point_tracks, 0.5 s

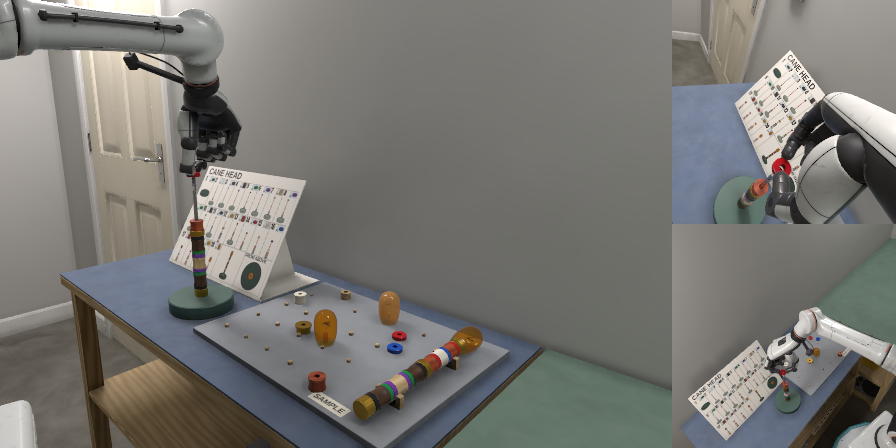R -295 -101 980, -16 96 23, 4 -22 97, 9, tips 24 44 155, 25 85 157, 9 63 94, -14 59 83, -31 57 76. Base. Camera 429, 0 -97 -24
0: (199.3, 116.7, 0.953)
1: (191.3, 175.7, 0.965)
2: (195.9, 174.0, 0.994)
3: (0.024, 0.044, 0.155)
4: (0.025, 0.085, 0.157)
5: (0.009, 0.063, 0.094)
6: (-0.014, 0.059, 0.083)
7: (-0.031, 0.057, 0.076)
base: (0.000, 0.000, 0.000)

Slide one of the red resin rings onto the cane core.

0: (200.8, 140.4, 0.964)
1: (193.6, 198.1, 0.981)
2: (196.7, 196.5, 1.000)
3: (0.024, 0.047, 0.153)
4: (0.025, 0.082, 0.156)
7: (-0.030, 0.058, 0.075)
